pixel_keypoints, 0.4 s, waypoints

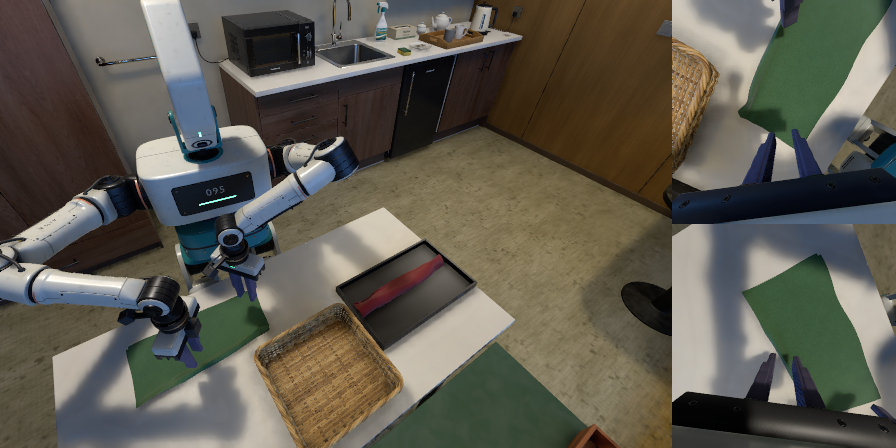R -352 326 805, -4 73 69, 3 -69 73, 30. L -258 202 939, -3 73 69, -94 -24 22, 29. Base. Camera 1651, 3 -72 -69

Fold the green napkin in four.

R392629560392675561405653553 L401549532399590519416587539 B500500500
